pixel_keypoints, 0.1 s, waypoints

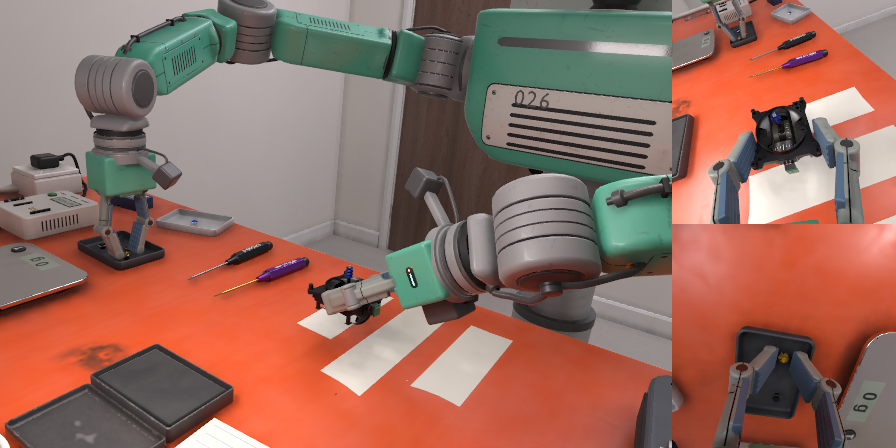R -291 32 736, -8 94 32, -63 20 -75, 16. L 23 73 563, -63 30 71, 71 -16 69, 58. Base. Camera 310, 7 -94 -32

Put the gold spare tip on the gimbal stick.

R286410503303532502279542502 L609560499542589494498613505 B500500500
